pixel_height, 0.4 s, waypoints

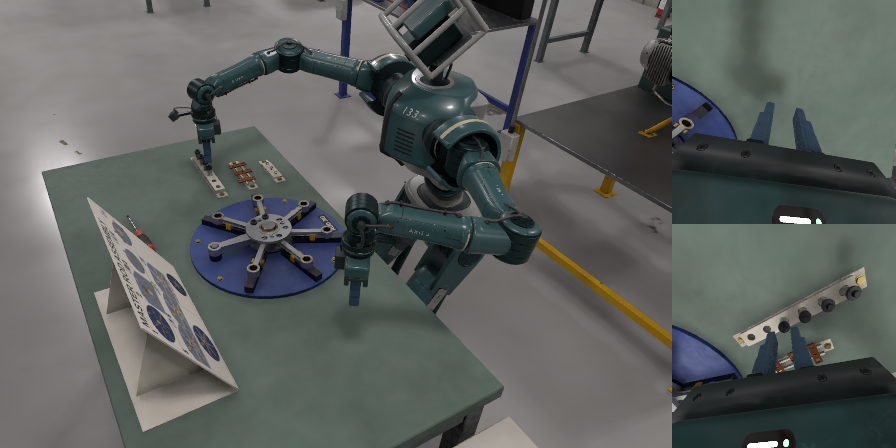R -351 869 1469, 0 100 0, -26 0 97, 20. L 75 815 839, 0 100 0, -8 0 -100, 28. Base. Camera 955, 3 60 80, 100 -4 0

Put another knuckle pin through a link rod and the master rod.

R207162061 L354293140500500500500 B500500500
